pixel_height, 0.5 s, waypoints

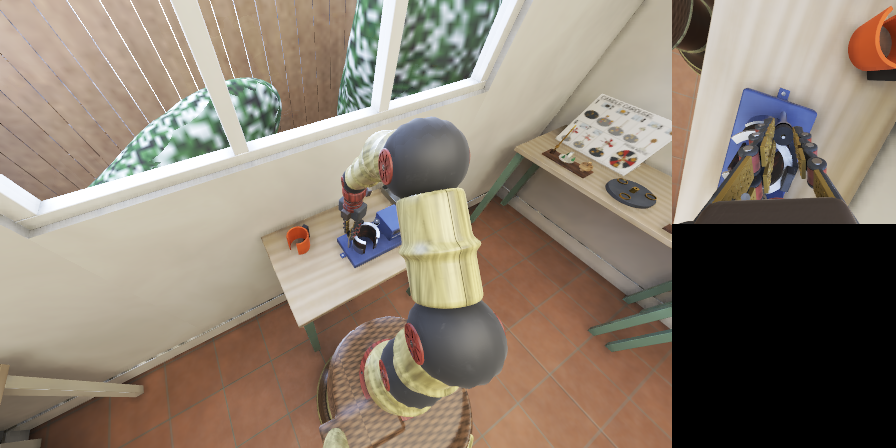R 59 777 539, 0 100 1, -76 -1 65, 23. Camera 922, 0 80 60, 100 0 0

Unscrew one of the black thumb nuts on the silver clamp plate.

R350231146501423500510
